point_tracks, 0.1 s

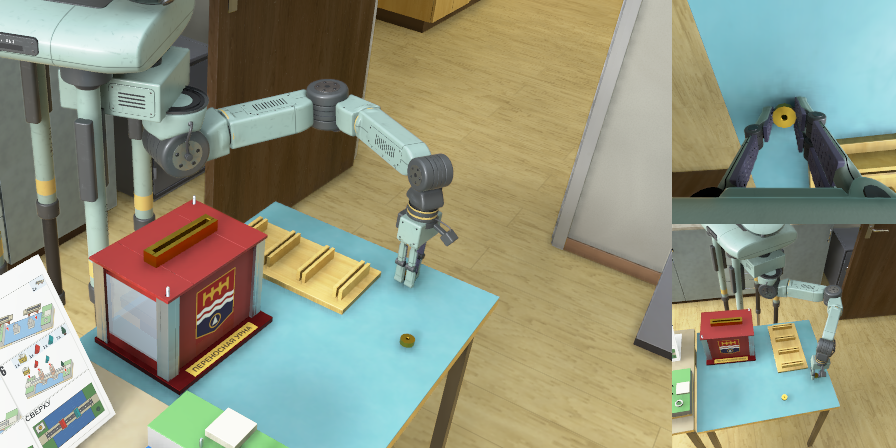R 158 103 1743, -11 83 54, -62 37 -69, 26. Base. Camera 1795, 11 -83 -54
0: (418.6, 224.6, 1.678)
1: (415.2, 267.1, 1.759)
2: (403.1, 276.1, 1.727)
base: (0.000, 0.000, 0.000)

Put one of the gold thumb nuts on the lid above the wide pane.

0: (418.9, 215.1, 1.665)
1: (412.0, 260.9, 1.737)
2: (406.8, 264.7, 1.723)
